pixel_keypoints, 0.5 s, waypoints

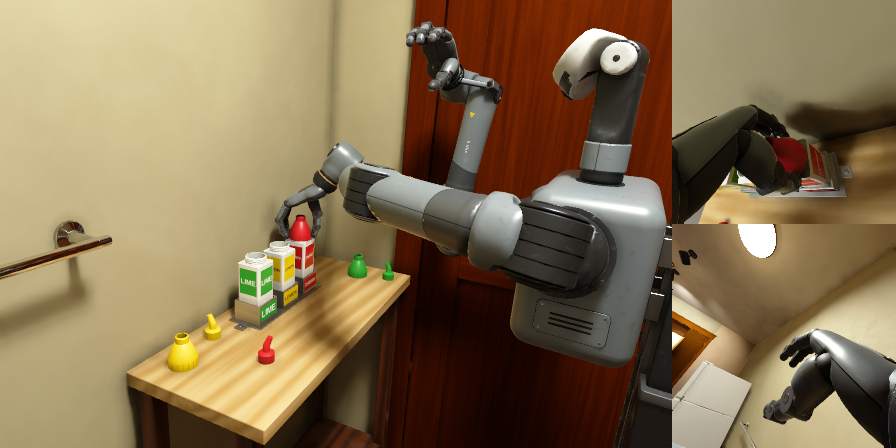R 178 -304 877, -49 52 -70, -23 -85 -47, 68, tips 17 4 124, 27 89 125, 6 89 125, -16 89 121. L -92 19 1199, -4 96 28, 100 6 -6, 52, tips 16 -12 124, 27 -81 125, 6 -80 125, -15 -79 121. Base. Camera 521, 4 -96 -28

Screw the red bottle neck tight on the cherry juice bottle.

R613235499596296501589220498t500500500i500499500m500500500r500500500 L465441500470513486457506514t502466492i498521496m500512497r500504500 B500500500
